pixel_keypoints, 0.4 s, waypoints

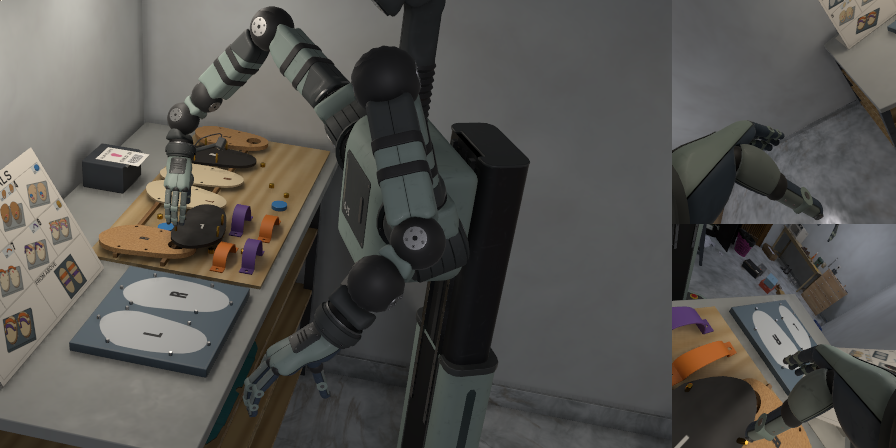R -334 -30 1937, -6 87 50, -3 49 -87, 81, tips 13 -10 103, 17 87 105, 4 89 105, -10 88 102. L -62 225 1156, -9 87 49, 96 -5 26, 81, tips 13 10 103, 18 -89 104, 3 -90 105, -11 -90 102. Base. Camera 1051, 9 -87 -48

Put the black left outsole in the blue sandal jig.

R353400514346456511361487518t498482490i500518489m500518489r500519489 L457642500489747500414759501 B499500500
